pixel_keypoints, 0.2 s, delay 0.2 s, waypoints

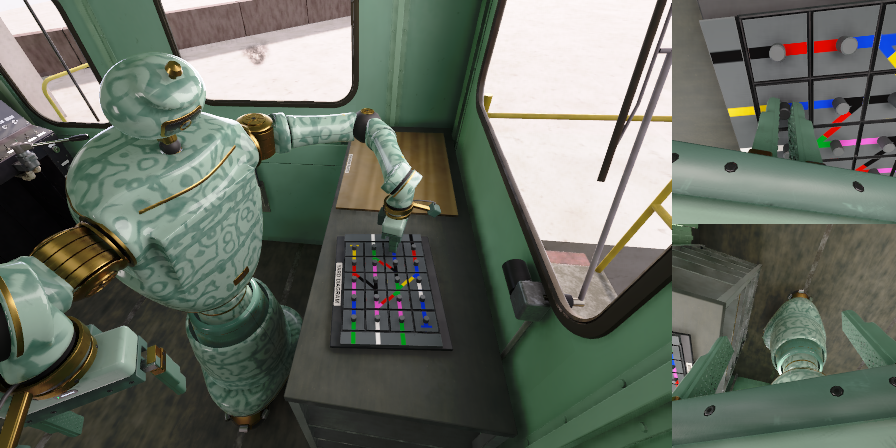R -258 221 384, 5 71 70, -93 29 -23, 110. L 155 58 835, 5 73 69, -36 65 -66, 11. Base. Camera 662, -5 -72 -69

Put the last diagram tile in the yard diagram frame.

R229707503346732503234800501 L560481501554542492559521509 B500500500
